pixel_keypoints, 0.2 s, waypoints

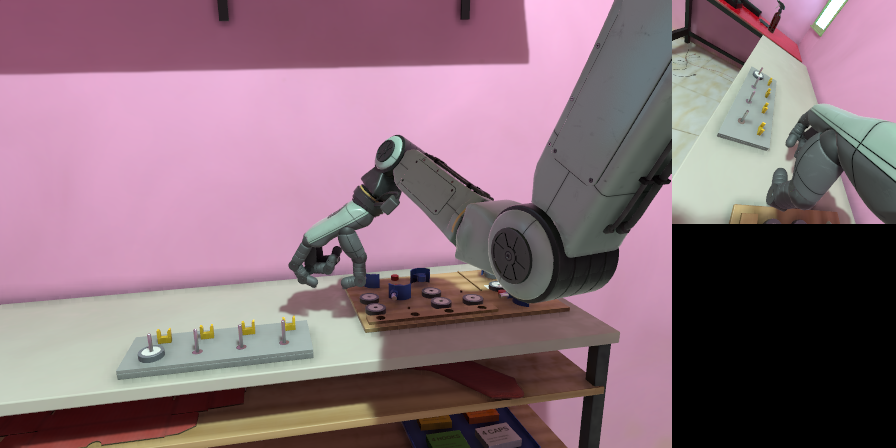R -12 117 824, 1 97 24, -99 -3 17, 24, tips 22 26 129, 22 86 130, 8 52 89, -13 48 80. Base. Camera 378, -4 -97 -23

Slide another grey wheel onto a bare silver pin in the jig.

R521499530535592529508591527t500500500i500500500m500500500r500500499 B500500500
